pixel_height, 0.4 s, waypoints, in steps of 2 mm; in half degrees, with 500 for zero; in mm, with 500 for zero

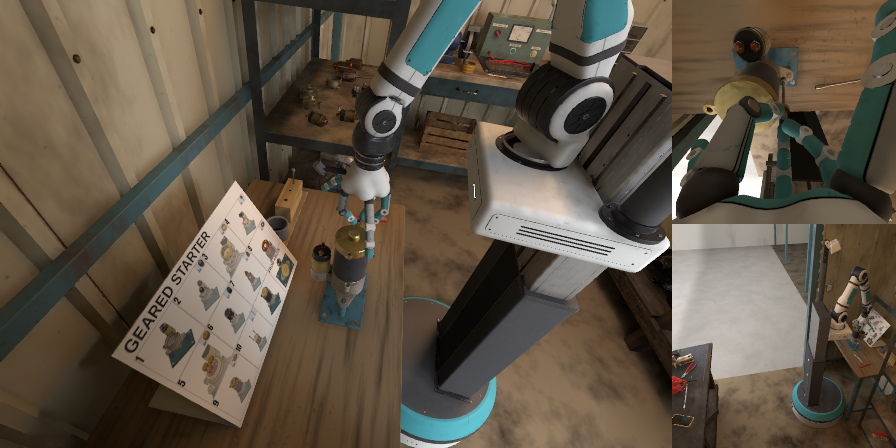R 93 474 510, 1 100 0, 91 -1 42, 13, tips 0 -13 145, 112 -37 129, -1 9 139, -13 17 148, -108 -36 131. Camera 1498, 6 70 72, 100 -8 0

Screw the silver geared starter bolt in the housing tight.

R358217512499424500504t500496501i501500500m506503505r502498499l498500500
